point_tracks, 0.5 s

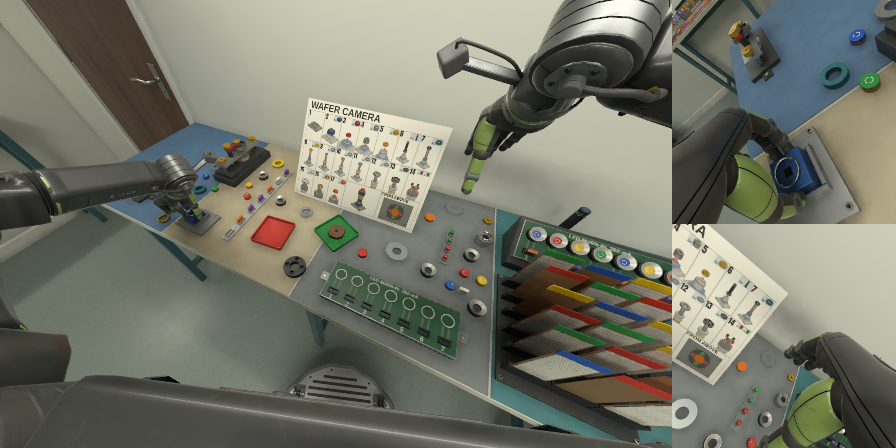R 238 -101 396, 0 64 77, 42 -70 58, 96, tips 15 -12 123, 21 106 124, 4 106 125, -13 107 122, -28 104 102. L -440 -34 683, 0 64 77, 90 33 -28, 39, tips 15 -18 125, 24 -72 125, 6 -72 125, -10 -42 56, -22 -42 51. Base. Head 6 50. Camera 547, 0 -64 -77
0: (510.7, 91.9, 0.303)
1: (466.9, 185.6, 0.362)
2: (472.0, 149.2, 0.429)
3: (0.015, -0.012, 0.123)
4: (0.021, 0.106, 0.124)
5: (0.004, 0.106, 0.125)
6: (-0.013, 0.107, 0.122)
7: (-0.028, 0.104, 0.102)
10: (168.0, 181.0, 0.590)
11: (197.7, 214.9, 0.674)
12: (183.7, 208.8, 0.691)
13: (0.015, -0.018, 0.125)
14: (0.024, -0.072, 0.125)
15: (0.006, -0.072, 0.125)
16: (-0.010, -0.042, 0.056)
17: (-0.022, -0.042, 0.051)
base: (0.000, 0.000, 0.000)
head: (0.101, 0.880)

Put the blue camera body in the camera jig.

0: (510.9, 91.9, 0.303)
1: (467.0, 185.6, 0.362)
2: (472.1, 149.2, 0.429)
10: (168.4, 181.6, 0.591)
11: (198.9, 215.8, 0.675)
12: (183.1, 208.8, 0.693)
13: (0.015, -0.014, 0.124)
14: (0.024, -0.077, 0.125)
15: (0.006, -0.078, 0.125)
17: (-0.021, -0.041, 0.051)
